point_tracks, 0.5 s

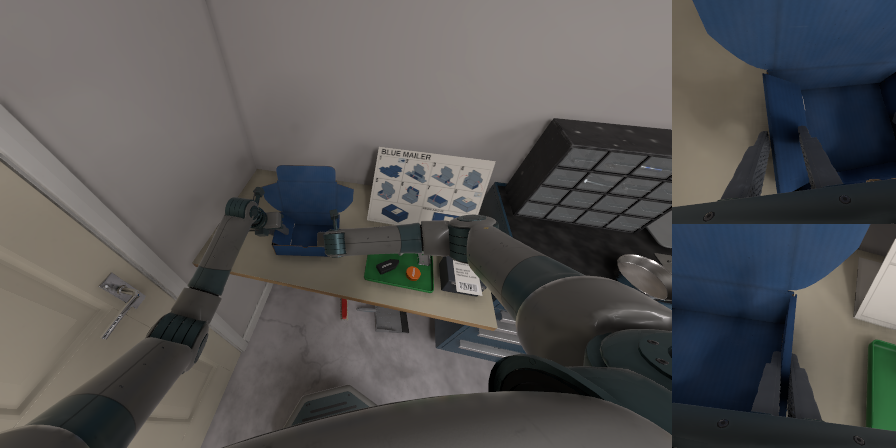R 7 50 951, 2 -2 100, 100 3 -2, 9. L -213 29 927, 19 25 95, 98 -8 -17, 40. Base. Head -12 50. Camera 795, 0 -64 -77
0: (336.4, 238.1, 0.831)
1: (333.2, 235.6, 0.951)
2: (340.6, 235.9, 0.951)
10: (264.2, 222.6, 0.813)
11: (286.3, 230.1, 0.921)
12: (271.4, 231.2, 0.932)
base: (0.000, 0.000, 0.000)
head: (-0.209, 0.873)

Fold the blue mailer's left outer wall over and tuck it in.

0: (336.5, 239.3, 0.835)
1: (330.8, 236.8, 0.956)
2: (344.0, 237.3, 0.954)
10: (269.6, 225.1, 0.837)
11: (282.0, 232.9, 0.952)
12: (274.6, 232.6, 0.953)
